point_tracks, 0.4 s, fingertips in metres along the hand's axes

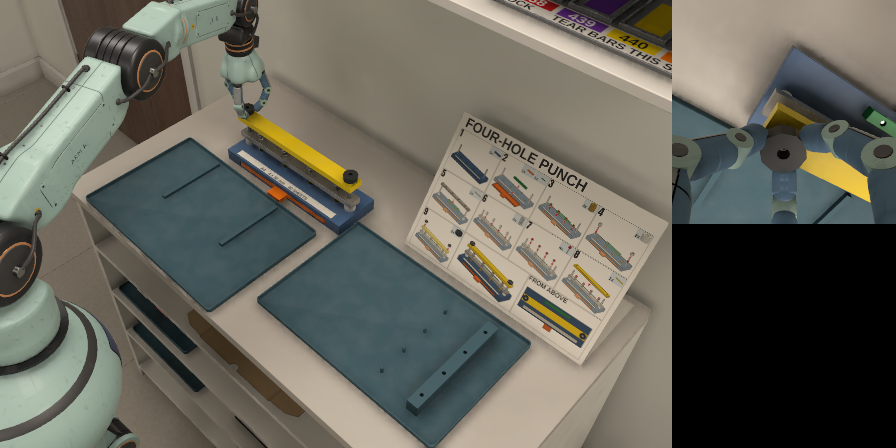R -198 -261 1615, 1 69 72, 74 48 -47, 25, tips 0 -21 146, 17 10 146, -17 10 146. Base. Camera 1125, 0 -69 -73
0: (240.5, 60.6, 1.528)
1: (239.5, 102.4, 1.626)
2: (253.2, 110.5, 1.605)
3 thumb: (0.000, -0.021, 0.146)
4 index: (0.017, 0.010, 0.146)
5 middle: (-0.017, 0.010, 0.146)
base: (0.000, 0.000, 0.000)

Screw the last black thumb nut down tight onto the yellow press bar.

0: (240.8, 60.6, 1.529)
1: (247.0, 102.2, 1.626)
2: (245.5, 110.4, 1.605)
3 thumb: (0.000, -0.010, 0.141)
4 index: (0.002, 0.001, 0.138)
5 middle: (-0.002, -0.001, 0.138)
